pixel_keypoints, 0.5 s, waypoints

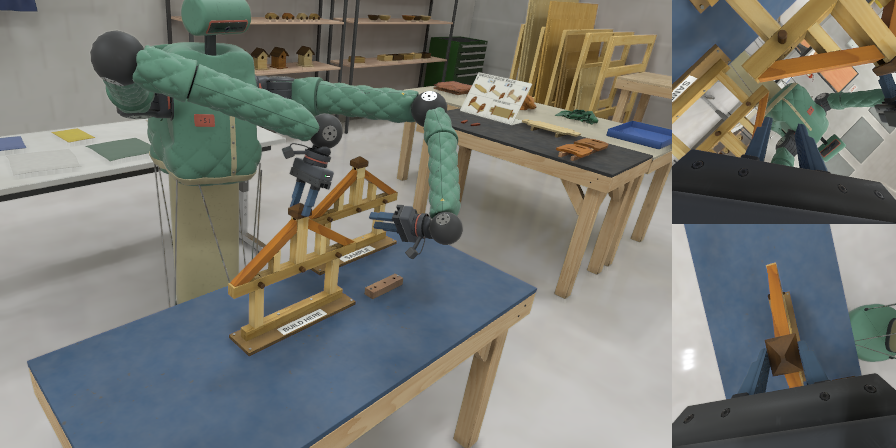R -93 -41 1341, -32 93 20, -67 -37 64, 39. L 116 -9 1482, -86 -10 50, -34 -62 -71, 33. Base. Camera 1651, 8 -90 -44

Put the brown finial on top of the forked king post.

R478411499467478509462474490 L578501500 B500500500
